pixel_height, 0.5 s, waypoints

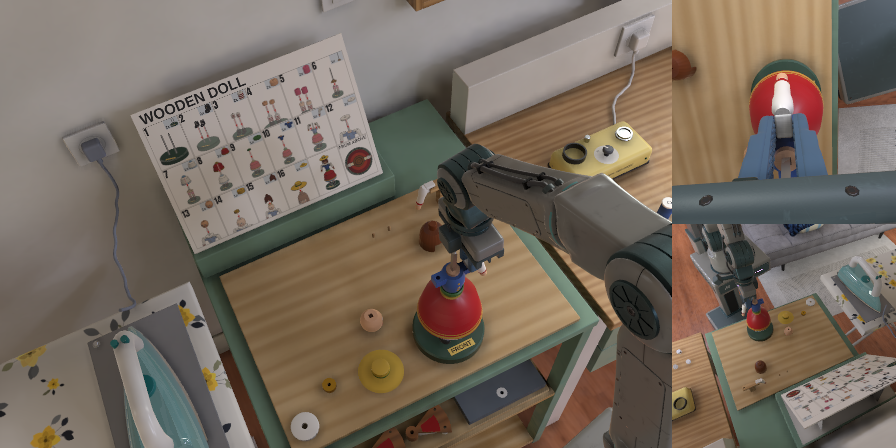R 121 951 570, 7 100 3, 42 0 -91, 14. Camera 1201, -8 82 56, 100 10 0

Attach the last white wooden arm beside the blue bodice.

R469249268500507500509
